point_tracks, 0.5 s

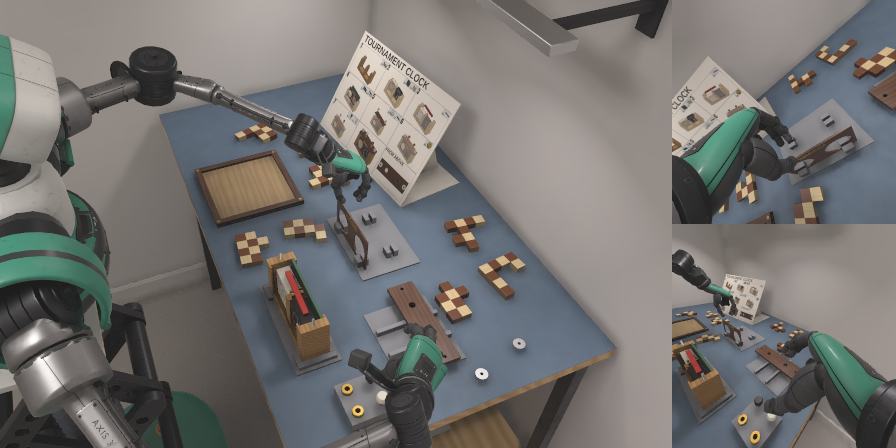R 99 218 1048, -29 17 94, 66 -68 33, 80, tips 15 -1 125, 23 94 126, 6 94 125, -10 41 66, -21 39 59. L 32 -62 1423, 0 71 70, -93 26 -27, 23, tips 15 -28 124, 24 -66 125, 6 -66 125, -10 -40 66, -22 -39 60. Base. Camera 1096, 0 -71 -70
0: (424.6, 354.7, 0.935)
1: (375.0, 375.4, 1.032)
2: (412.7, 330.9, 1.065)
3: (0.015, -0.001, 0.125)
4: (0.023, 0.094, 0.126)
5: (0.006, 0.094, 0.125)
6: (-0.010, 0.041, 0.066)
7: (-0.021, 0.039, 0.059)
10: (350.3, 153.8, 1.339)
11: (340.6, 197.9, 1.418)
12: (357.9, 193.2, 1.429)
13: (0.015, -0.028, 0.124)
14: (0.024, -0.066, 0.125)
15: (0.006, -0.066, 0.125)
16: (-0.010, -0.040, 0.066)
17: (-0.022, -0.039, 0.060)
base: (0.000, 0.000, 0.000)

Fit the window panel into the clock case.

0: (424.5, 354.6, 0.935)
1: (375.0, 375.4, 1.032)
2: (412.6, 330.9, 1.064)
6: (-0.010, 0.041, 0.065)
10: (349.2, 160.9, 1.354)
11: (339.8, 204.1, 1.432)
12: (356.9, 199.3, 1.444)
14: (0.024, -0.067, 0.126)
17: (-0.021, -0.039, 0.060)
